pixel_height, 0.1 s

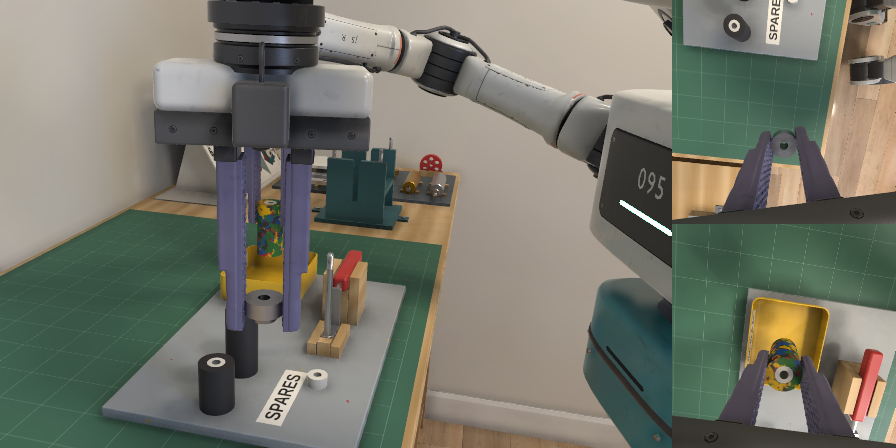R -81 269 840, 0 100 0, 98 0 -22, 35. L -42 195 396, 0 100 0, 100 0 3, 26. Camera 393, 1 31 95, 100 -4 0

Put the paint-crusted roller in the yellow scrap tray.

R270218120500500500490 L263307199500500500490
